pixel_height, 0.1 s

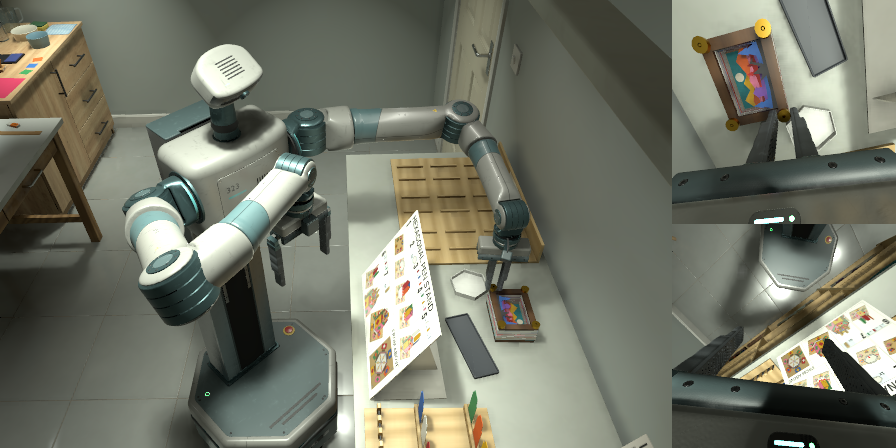R -98 891 861, 0 100 0, 71 0 71, 128. L 414 1141 1008, 0 100 0, -99 0 10, 21. Base. Camera 1227, -2 67 75, 100 3 0

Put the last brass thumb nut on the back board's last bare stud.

R302263337500500500500 L492285080500500500495 B500500500
